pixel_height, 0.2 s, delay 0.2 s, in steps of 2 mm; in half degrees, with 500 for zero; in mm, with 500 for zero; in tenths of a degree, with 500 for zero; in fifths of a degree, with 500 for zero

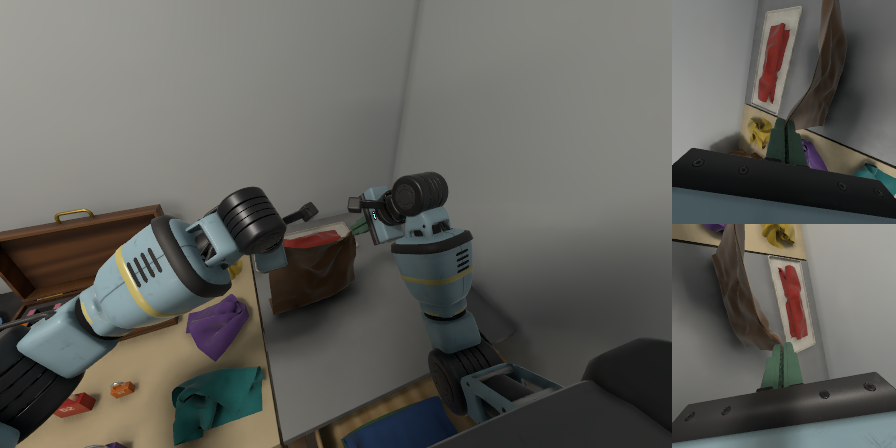R 51 375 473, -44 76 48, -28 -63 73, 2. L -130 369 398, -8 80 59, 29 59 -75, 2. Base. Head -17 37. Camera 1419, 0 60 80, 100 0 0

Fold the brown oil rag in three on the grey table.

R361247506495503494501 L280269508494498501501 B500500500
